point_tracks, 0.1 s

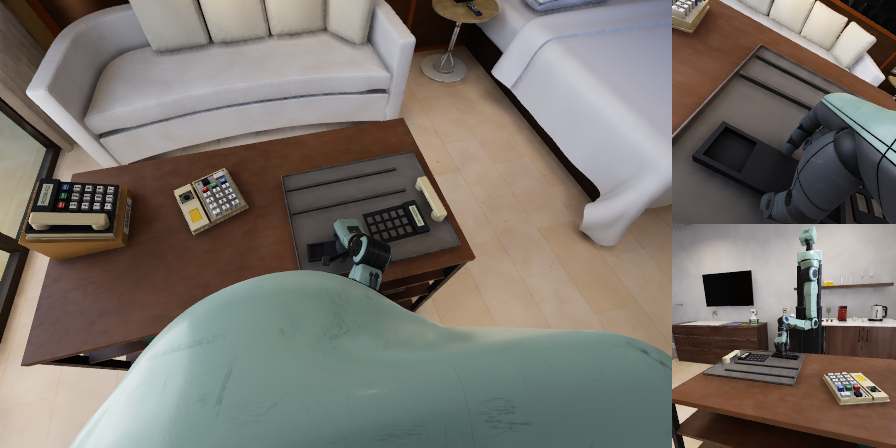R 7 72 902, -17 48 86, -13 -87 47, 33, tips 19 19 148, 19 90 150, 8 52 77, -13 50 70. Base. Head -20 60. Camera 1645, 0 -49 -87
0: (344.9, 228.0, 0.799)
1: (338.4, 253.8, 0.889)
2: (336.1, 238.3, 0.914)
3: (0.019, 0.019, 0.148)
4: (0.019, 0.090, 0.150)
5: (0.008, 0.052, 0.077)
6: (-0.013, 0.050, 0.070)
base: (0.000, 0.000, 0.000)
head: (-0.353, 1.055)

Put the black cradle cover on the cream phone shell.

0: (345.0, 227.2, 0.792)
1: (338.1, 250.9, 0.886)
2: (336.4, 239.7, 0.904)
3: (0.020, 0.034, 0.147)
4: (0.021, 0.078, 0.148)
5: (0.008, 0.053, 0.076)
6: (-0.013, 0.051, 0.068)
